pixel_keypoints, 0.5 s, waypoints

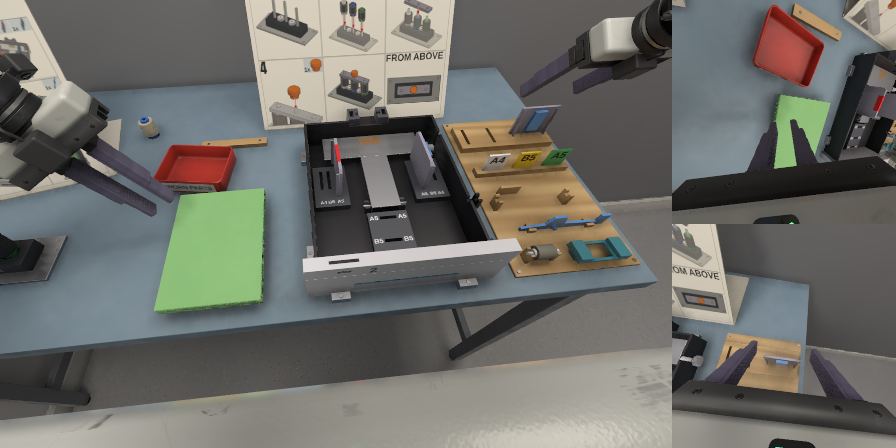R 416 -261 568, -7 -1 100, 99 -9 7, 98. L -277 -37 459, 42 46 78, 81 -58 -9, 24. Base. Head -6 56. Camera 444, 0 -56 -83

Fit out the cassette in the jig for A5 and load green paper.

R752294596672335578727330575 L234386500 B500500500
